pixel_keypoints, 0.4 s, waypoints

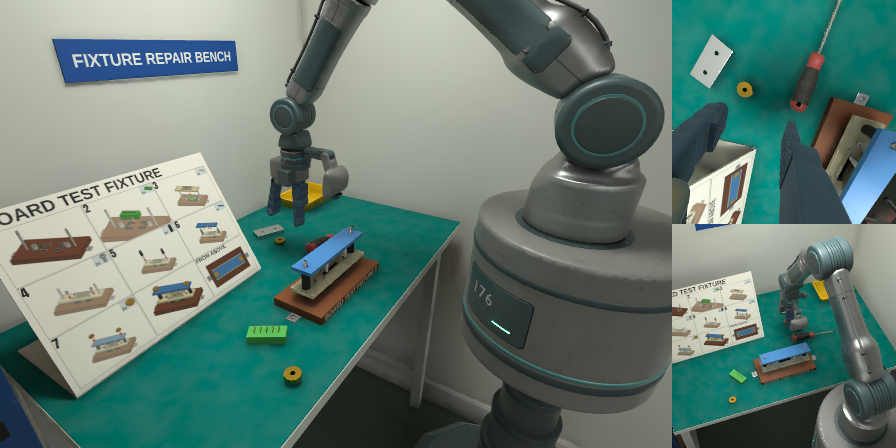R -94 -10 905, -1 90 44, 83 25 -49, 66. Base. Camera 483, 0 -90 -43

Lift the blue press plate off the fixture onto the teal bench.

R492421359476496371510511364 B500500500
